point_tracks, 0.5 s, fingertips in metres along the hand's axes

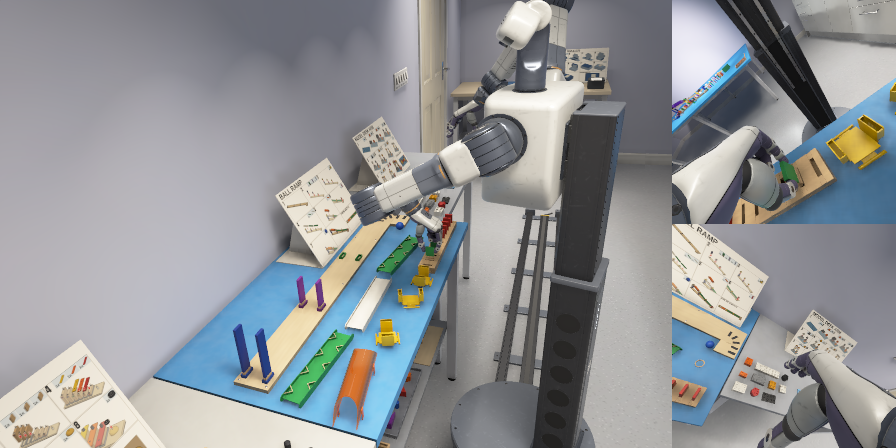R 486 -337 1839, 9 90 42, -81 -18 56, 96, tips 15 -12 123, 21 106 124, 4 106 125, -13 107 122, -28 104 102. L 314 83 1614, 9 90 42, -91 -9 40, 12, tips 15 -28 124, 15 -66 125, 7 -44 71, -10 -40 62, -21 -39 57. Base. Camera 842, -9 -90 -42
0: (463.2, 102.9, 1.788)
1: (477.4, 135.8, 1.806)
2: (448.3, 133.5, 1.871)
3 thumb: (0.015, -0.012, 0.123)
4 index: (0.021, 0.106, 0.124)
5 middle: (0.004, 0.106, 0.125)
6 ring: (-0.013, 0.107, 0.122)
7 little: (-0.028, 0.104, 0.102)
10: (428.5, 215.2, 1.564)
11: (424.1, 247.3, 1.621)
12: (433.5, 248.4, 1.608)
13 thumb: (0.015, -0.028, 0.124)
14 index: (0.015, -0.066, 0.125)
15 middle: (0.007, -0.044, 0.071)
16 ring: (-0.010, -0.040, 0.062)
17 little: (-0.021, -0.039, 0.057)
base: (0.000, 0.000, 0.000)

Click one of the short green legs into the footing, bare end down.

10: (405.8, 208.2, 1.577)
11: (403.8, 241.1, 1.628)
12: (409.8, 240.7, 1.626)
13 thumb: (0.016, -0.041, 0.121)
14 index: (0.017, -0.054, 0.122)
15 middle: (0.007, -0.044, 0.065)
16 ring: (-0.010, -0.040, 0.058)
17 little: (-0.021, -0.040, 0.053)
